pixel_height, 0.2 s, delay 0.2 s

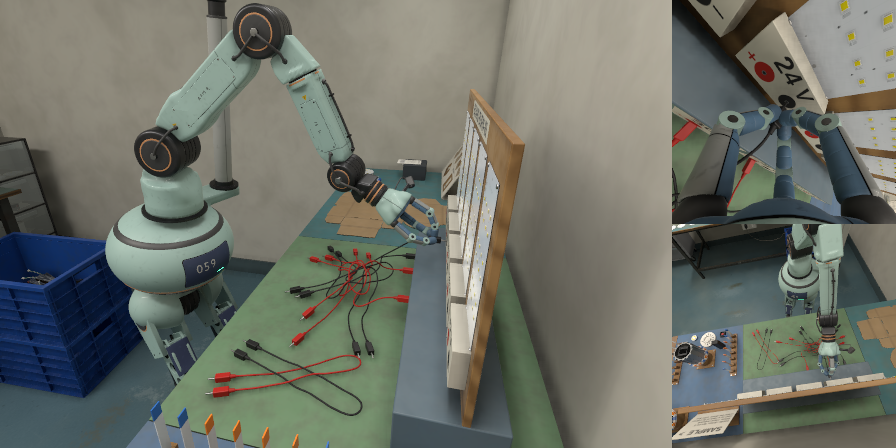R 224 382 802, 80 52 -30, -6 -42 -90, 2, tips 0 -12 146, 2 1 141, -11 7 146. Base. Camera 556, 0 40 92, 100 1 0

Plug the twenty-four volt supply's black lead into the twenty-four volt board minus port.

R441236172500500500512t498525484i491493493m528476474
